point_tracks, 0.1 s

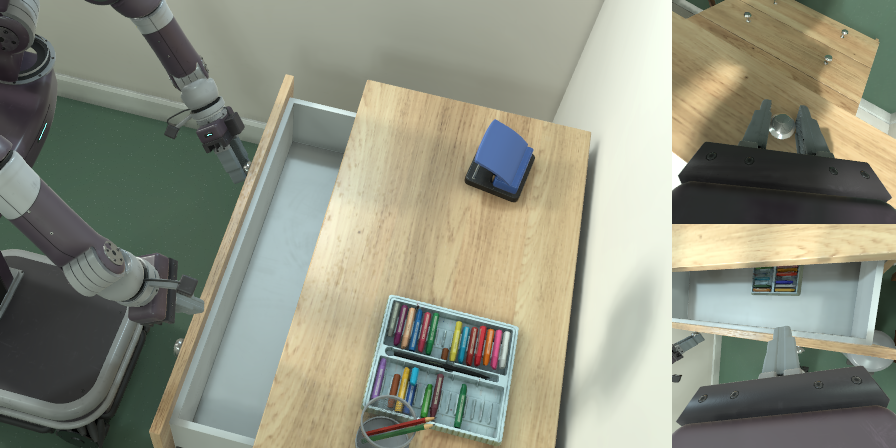R -221 126 1362, 45 32 84, 1 93 -36, 0. L -188 -105 1765, 41 82 39, 20 -50 84, 34. Camera 1490, 7 -54 -84
0: (142.2, 285.0, 1.261)
1: (191.8, 298.7, 1.365)
2: (191.2, 311.3, 1.358)
10: (212.5, 118.0, 1.718)
11: (244.4, 164.2, 1.788)
12: (236.6, 176.4, 1.742)

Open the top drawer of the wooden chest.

0: (141.4, 284.5, 1.261)
1: (191.2, 298.4, 1.365)
2: (190.6, 311.0, 1.357)
10: (185.3, 112.5, 1.725)
11: (216.2, 160.4, 1.791)
12: (209.3, 170.1, 1.754)
